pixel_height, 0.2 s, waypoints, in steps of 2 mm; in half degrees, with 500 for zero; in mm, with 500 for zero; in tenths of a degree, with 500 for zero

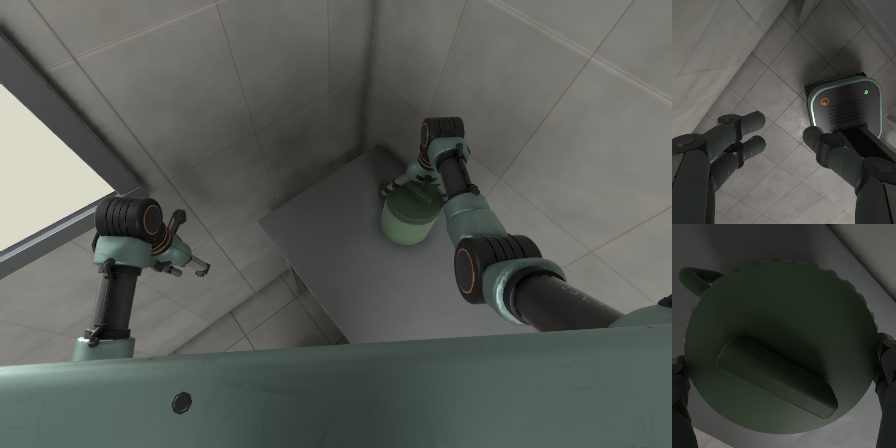R 215 745 473, 0 100 0, 99 0 -15, 126, tips 0 -84 141, 12 78 144, -12 78 144. L -323 689 247, 0 100 0, 97 0 -23, 31, tips 0 25 145, 12 -24 146, -12 -23 146. Base. Camera 1658, 0 89 46, 100 0 0

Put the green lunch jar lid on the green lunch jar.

R415196454499555499500t500538510i500468508m500472507 L188268484500500500501t500500500i500500500m500500500 B500500500
